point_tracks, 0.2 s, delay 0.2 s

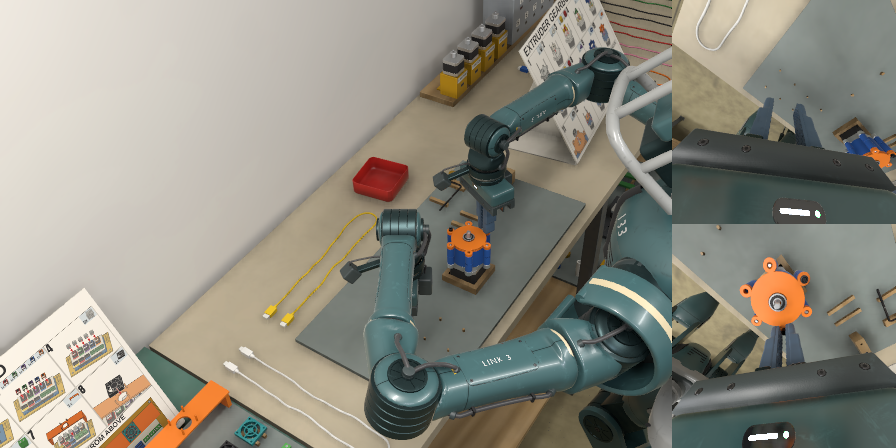R 283 0 1529, 12 72 68, -43 -58 69, 7. L 119 160 1363, 10 73 68, 12 -68 72, 29. Base. Camera 1193, -10 -73 -68
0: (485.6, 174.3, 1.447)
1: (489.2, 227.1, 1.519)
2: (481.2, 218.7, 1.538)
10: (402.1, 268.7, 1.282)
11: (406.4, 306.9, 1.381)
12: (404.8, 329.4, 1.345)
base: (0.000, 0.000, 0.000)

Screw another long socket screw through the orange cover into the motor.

0: (485.8, 175.7, 1.449)
1: (488.2, 227.2, 1.523)
2: (482.5, 221.0, 1.537)
